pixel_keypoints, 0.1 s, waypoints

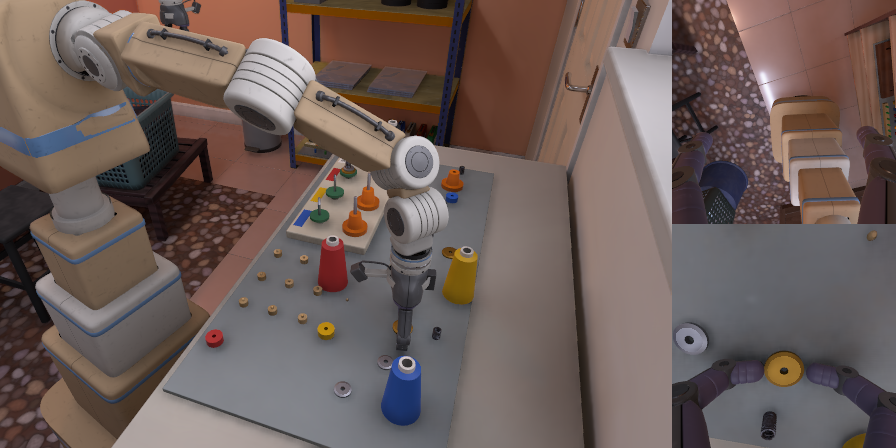R 110 175 787, 0 80 60, 13 -60 79, 33, tips 0 -24 130, 0 26 130. L -426 -454 1309, 0 80 60, 82 35 -46, 126, tips 0 75 146, 0 -74 147. Base. Camera 1480, 0 -80 -60

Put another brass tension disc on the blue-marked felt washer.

R571577500564672503565639497t500501500i500495500 L338187500365263500330248500 B500500500
